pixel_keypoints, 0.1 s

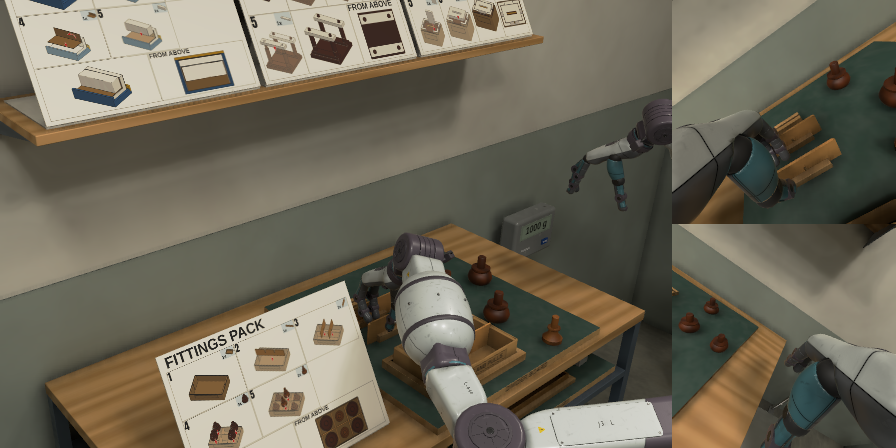R 666 -72 1961, -3 90 43, -65 -34 68, 119, tips 21 -14 152, 30 130 154, 6 130 155. L 104 217 1771, -2 90 44, 66 34 -67, 33, tips 22 -32 153, 30 -85 155, 6 -85 154. Base. Camera 1026, 3 -90 -43

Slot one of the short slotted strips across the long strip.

R766390500 L546574501551648503537636500t500500500i500500500 B500500500
